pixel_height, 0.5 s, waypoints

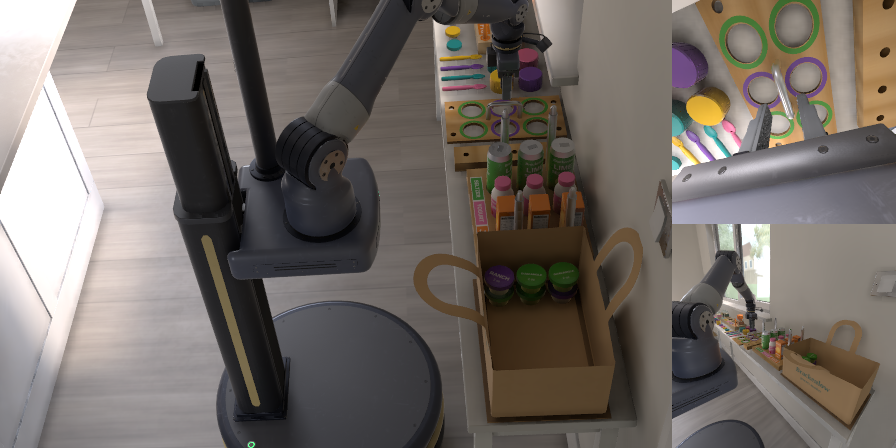R 254 1375 1734, 0 100 -1, -4 -1 -100, 33. Base. Camera 1468, -8 72 69, 99 11 0

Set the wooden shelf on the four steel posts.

R503104045 B500500500
